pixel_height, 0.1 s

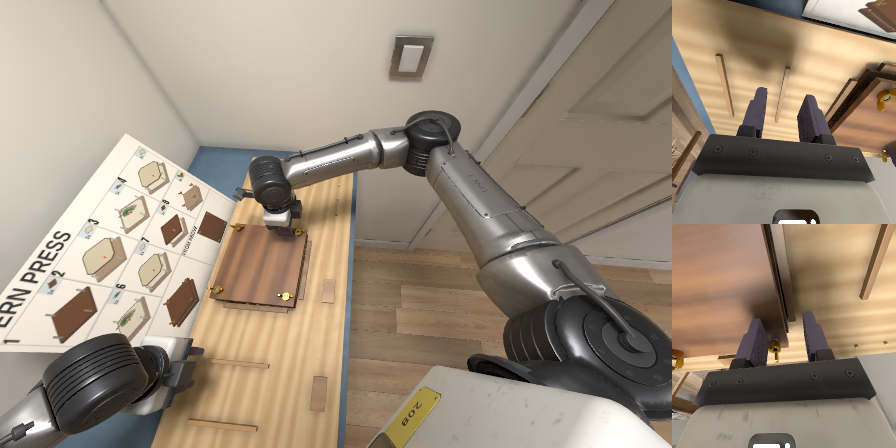R -130 520 283, 0 100 0, 8 0 100, 44. L -278 491 -35, 0 100 0, 8 0 100, 40. Base. Camera 604, 0 88 48, 100 0 0

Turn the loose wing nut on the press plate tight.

R288217084500500500500 L186365113 B500500500
